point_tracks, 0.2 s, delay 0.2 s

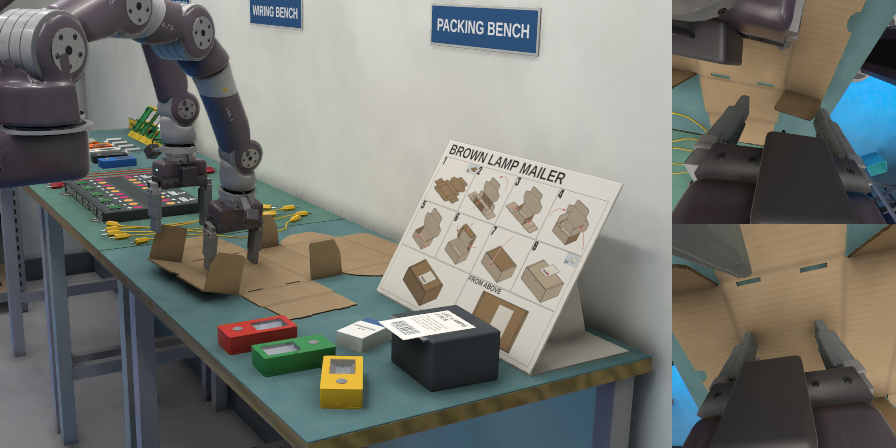R -202 69 1832, -12 90 41, 82 -14 55, 84. L -303 -3 1848, -2 98 20, -81 11 -58, 94. Base. Camera 546, 0 -97 -25
0: (235.1, 202.2, 1.783)
1: (206.2, 263.4, 1.804)
2: (253.8, 254.7, 1.861)
10: (178.5, 160.5, 1.824)
11: (152.7, 224.8, 1.815)
12: (205.6, 218.6, 1.881)
base: (0.000, 0.000, 0.000)

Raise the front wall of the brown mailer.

0: (234.0, 209.0, 1.783)
1: (204.2, 269.9, 1.803)
2: (252.1, 261.6, 1.861)
10: (205.5, 155.1, 1.849)
11: (180.7, 218.7, 1.845)
12: (231.8, 211.6, 1.910)
